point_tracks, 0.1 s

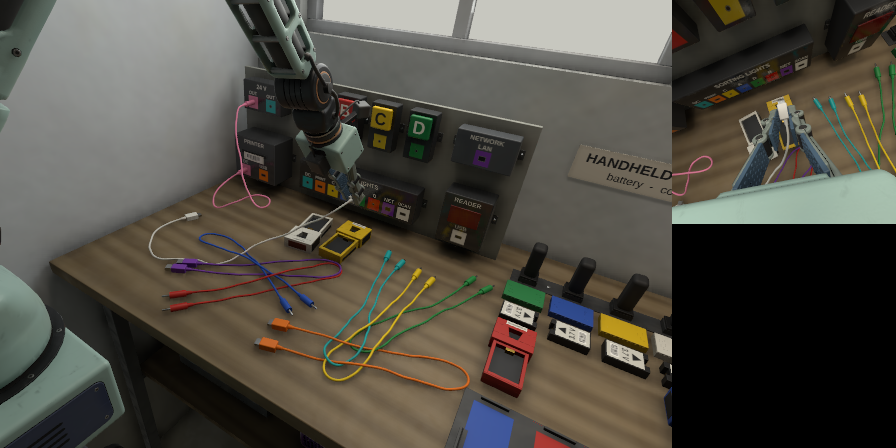R 32 -64 810, 28 49 82, 79 37 -49, 16. Base. Camera 1307, 8 -85 -52
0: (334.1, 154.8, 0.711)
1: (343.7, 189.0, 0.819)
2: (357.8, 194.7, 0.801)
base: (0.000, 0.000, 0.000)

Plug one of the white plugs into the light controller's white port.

0: (358.0, 163.1, 0.700)
1: (365.7, 197.4, 0.805)
2: (374.2, 200.4, 0.796)
